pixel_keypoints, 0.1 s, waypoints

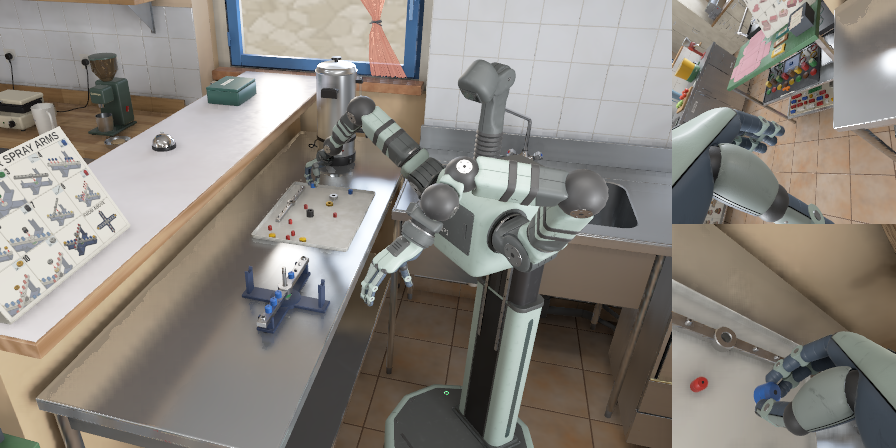R -87 -155 2139, -1 87 49, -68 -36 63, 12, tips 13 26 105, 20 51 105, 5 50 105, -8 34 49. L 101 128 1107, 0 87 49, 90 -21 38, 81, tips 13 10 103, 18 -89 104, 3 -89 105, -11 -90 102. Base. Camera 1005, 0 -87 -49

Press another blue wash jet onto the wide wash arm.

R473400464475447466472444463t501512497i499495498m500495498r500500500 L553517500572586500527605500 B500500500
